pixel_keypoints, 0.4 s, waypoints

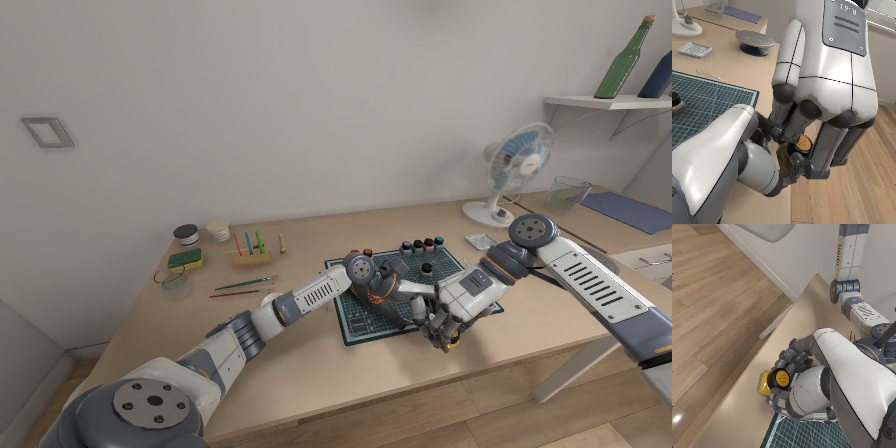R 224 206 429, -1 82 57, -94 18 -27, 24, tips 14 28 124, 24 67 125, 6 67 125, -10 43 56, -22 42 51. L 218 226 457, 41 89 -20, -85 29 -45, 17, tips 15 -24 124, 15 -67 125, 7 -45 62, -10 -43 56, -22 -42 51. Camera 543, 0 -83 -56

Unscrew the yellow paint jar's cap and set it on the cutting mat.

R638594492622652489610660498t503520494i499491497m500491497r500500500l500500500 L577581500602667507609659492t506458482i507539481m500500500r500500500l501501501
